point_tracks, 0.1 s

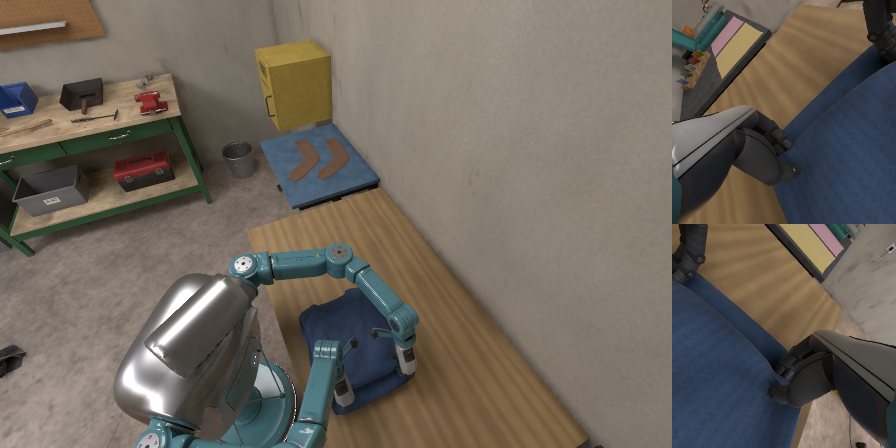R 17 517 970, -9 45 89, 39 84 -39, 17, tips 15 29 125, 21 61 126, 4 62 125. L 203 455 1019, -9 46 88, -39 -83 40, 23, tips 15 -27 124, 21 -64 125, 4 -65 125. Base. Camera 1924, -2 -67 -75
0: (345.1, 390.2, 0.863)
1: (338.1, 383.0, 0.977)
2: (342.8, 395.6, 0.962)
3: (0.015, 0.029, 0.125)
4: (0.021, 0.061, 0.126)
5: (0.004, 0.062, 0.125)
10: (407.7, 359.5, 0.913)
11: (393.9, 355.7, 1.028)
12: (400.1, 368.9, 1.011)
13: (0.015, -0.027, 0.124)
14: (0.021, -0.064, 0.125)
15: (0.004, -0.065, 0.125)
base: (0.000, 0.000, 0.000)

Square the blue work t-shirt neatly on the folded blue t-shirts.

0: (345.3, 390.1, 0.864)
1: (338.3, 383.7, 0.976)
2: (341.7, 392.7, 0.967)
3: (0.015, 0.035, 0.125)
4: (0.021, 0.054, 0.126)
5: (0.004, 0.057, 0.125)
10: (407.8, 359.5, 0.915)
11: (394.1, 355.9, 1.029)
12: (399.0, 366.7, 1.016)
13: (0.015, -0.031, 0.124)
14: (0.021, -0.059, 0.125)
15: (0.004, -0.061, 0.125)
